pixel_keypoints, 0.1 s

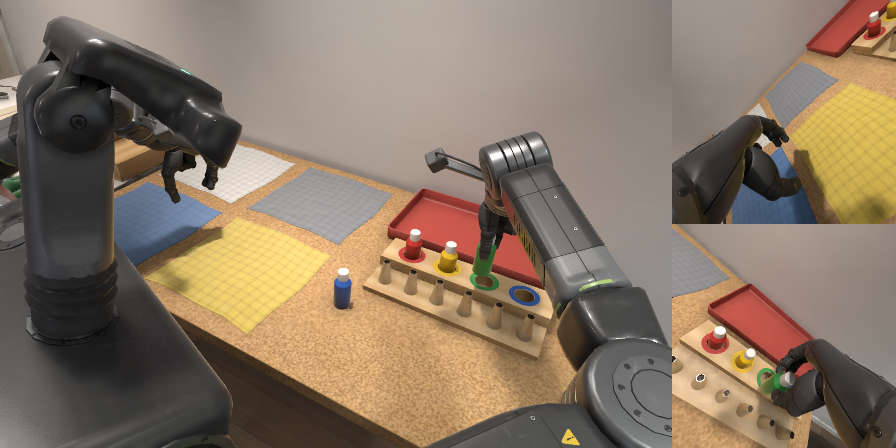R 247 37 759, -3 83 55, 47 -48 74, 22, tips 15 28 124, 24 65 126, 6 65 125, -11 43 56, -22 42 51. L -268 -65 868, -3 83 56, -64 42 -65, 56, tips 15 -12 124, 24 -82 125, 7 -83 125, -10 -40 66, -22 -40 59. Base. Camera 1380, 3 -83 -56

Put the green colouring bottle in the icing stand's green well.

R671437532652536539656524523t502517495i498491498m500492497r500499500l501499500 L347356500338459498374435502t500500500i500500500m500500500r500500500l500500499
